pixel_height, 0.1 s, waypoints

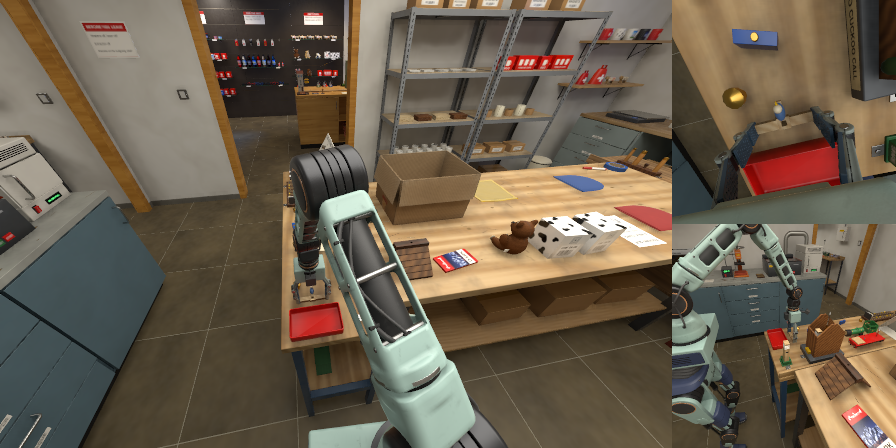R -85 722 490, 0 100 0, 98 0 17, 91. Base. Camera 738, 0 62 78, 100 0 0

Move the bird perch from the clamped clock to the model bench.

R311296017500499500515 B499500500
